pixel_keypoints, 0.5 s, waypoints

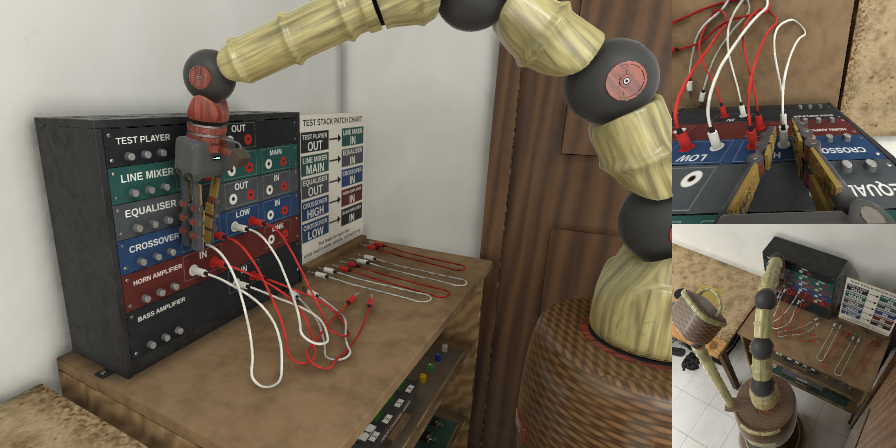R -245 20 827, -16 92 36, -52 23 -82, 25. Base. Camera 461, 0 -96 -27

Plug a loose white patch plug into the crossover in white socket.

R410377465412473466396479472 B500500500
